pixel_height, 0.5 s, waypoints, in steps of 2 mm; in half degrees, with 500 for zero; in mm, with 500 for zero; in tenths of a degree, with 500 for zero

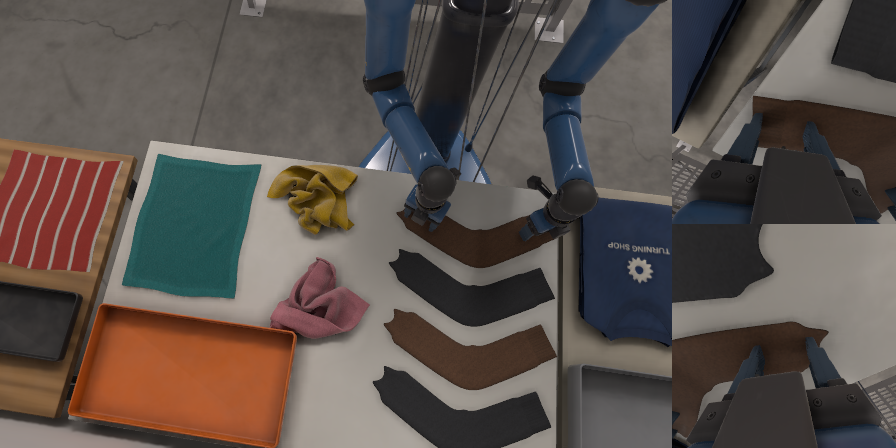R 200 1185 408, 0 100 0, -84 0 54, 60. L 489 1185 376, 0 100 0, -93 0 -36, 60. Base. Camera 2039, -1 95 32, 100 1 0

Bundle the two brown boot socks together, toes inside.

R423219426500500500497 L532230426500500500498 B501500500
